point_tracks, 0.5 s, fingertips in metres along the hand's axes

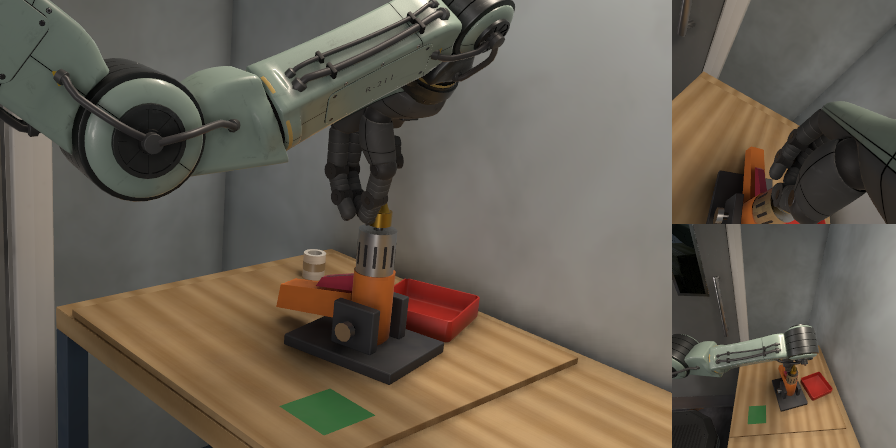R 27 -18 994, -8 95 29, -51 -29 81, 1, tips 17 46 146, 29 64 147, 8 68 147, -14 51 67. Camera 450, 8 -96 -29
0: (368.4, 100.6, 0.959)
1: (364.0, 209.6, 0.985)
2: (353.9, 204.4, 1.002)
3 thumb: (0.017, 0.046, 0.146)
4 index: (0.029, 0.064, 0.147)
5 middle: (0.008, 0.068, 0.147)
6 ring: (-0.014, 0.051, 0.067)

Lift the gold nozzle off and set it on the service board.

0: (367.9, 97.0, 0.959)
1: (363.4, 206.0, 0.985)
2: (353.7, 201.2, 1.002)
3 thumb: (0.021, 0.055, 0.144)
4 index: (0.029, 0.061, 0.148)
5 middle: (0.008, 0.063, 0.147)
